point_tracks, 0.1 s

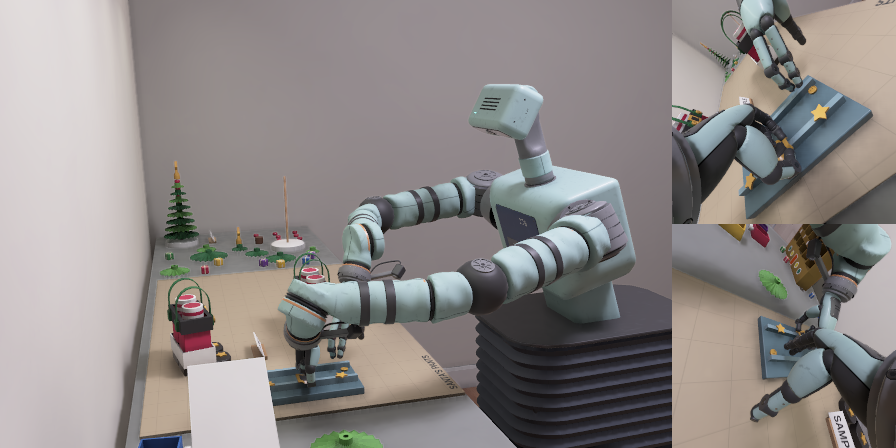R 26 228 1295, 3 98 20, -46 19 -87, 81, tips 13 -11 103, 17 89 104, 3 89 105. L -49 280 1198, 4 98 20, 22 19 -96, 7, tips 15 -24 90, 15 -52 91, 5 -37 59. Base. Camera 539, -3 -98 -20
0: (346.9, 282.2, 1.271)
1: (359.9, 334.0, 1.338)
2: (336.4, 352.2, 1.251)
3: (0.013, -0.011, 0.103)
4: (0.017, 0.089, 0.104)
5: (0.003, 0.089, 0.105)
10: (304.3, 317.3, 1.174)
11: (308.8, 385.2, 1.185)
12: (306.0, 378.9, 1.211)
13: (0.015, -0.024, 0.090)
14: (0.015, -0.052, 0.091)
15: (0.005, -0.037, 0.059)
base: (0.000, 0.000, 0.000)

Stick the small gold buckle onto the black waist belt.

0: (344.8, 287.4, 1.255)
1: (358.6, 339.4, 1.323)
2: (334.8, 358.4, 1.236)
3: (0.013, -0.010, 0.103)
4: (0.017, 0.090, 0.104)
5: (0.004, 0.089, 0.106)
10: (304.4, 317.1, 1.174)
11: (308.7, 384.9, 1.186)
12: (306.1, 378.9, 1.211)
13: (0.015, -0.025, 0.089)
14: (0.015, -0.050, 0.092)
15: (0.005, -0.037, 0.060)
